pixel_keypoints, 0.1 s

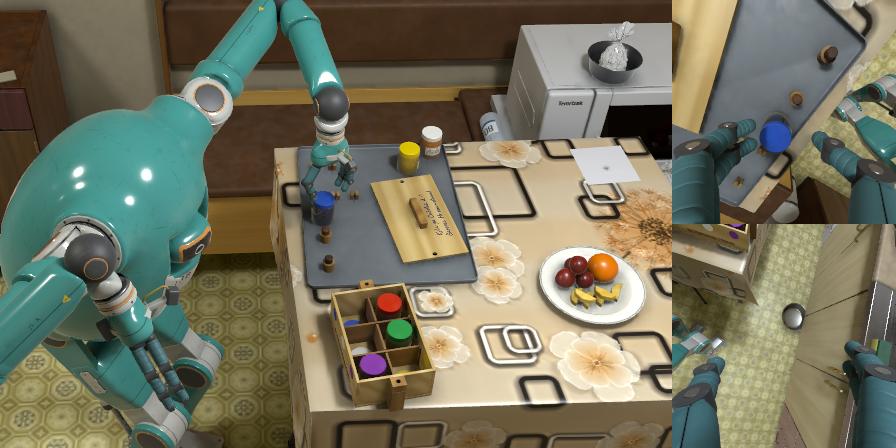R -268 228 1416, 34 76 55, 37 43 -82, 126, tips 0 -75 146, 12 74 147, -12 74 147. L -19 -77 2039, -4 72 69, -80 39 -46, 60, tips 0 39 146, 12 -38 147, -12 -38 147. Base. Camera 2241, 3 -72 -70

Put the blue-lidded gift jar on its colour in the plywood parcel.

R293635500318679500339758500 L490380515471451514502432515t500500500i500499500m500500500 B500500500
